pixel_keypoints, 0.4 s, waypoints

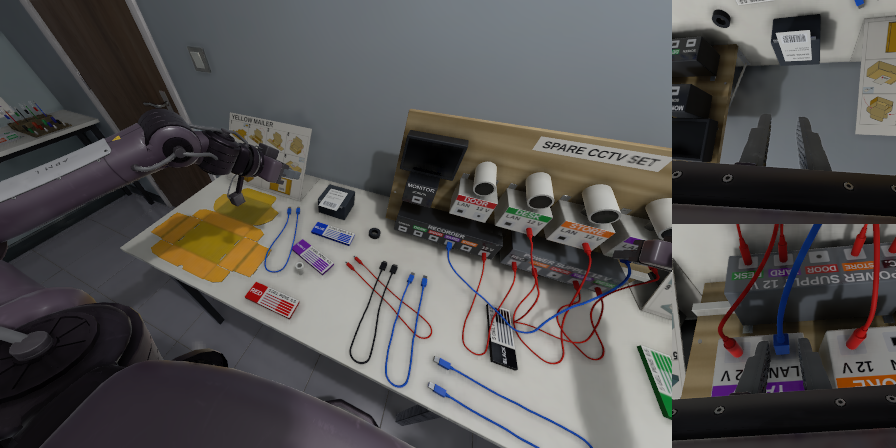R 695 79 536, 27 10 96, -92 -29 28, 28. L -120 -137 606, 50 -2 87, -78 -45 44, 25. Base. Head 24 46. Camera 657, 0 -69 -72

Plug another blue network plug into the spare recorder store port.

R863571415805563443779556436 L419408500449418500460427500 B500500500
